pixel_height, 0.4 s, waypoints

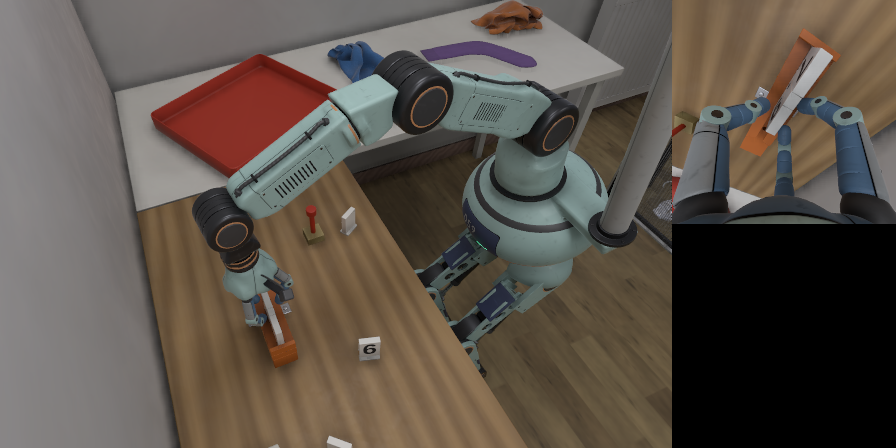R -159 782 490, 11 99 4, -92 11 -37, 36, tips 0 -27 146, 22 13 147, -22 13 146. Base. Camera 879, -2 75 66, 100 3 0

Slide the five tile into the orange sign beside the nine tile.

R268275156498479500501t500500500i501500500m499500501 B500500500
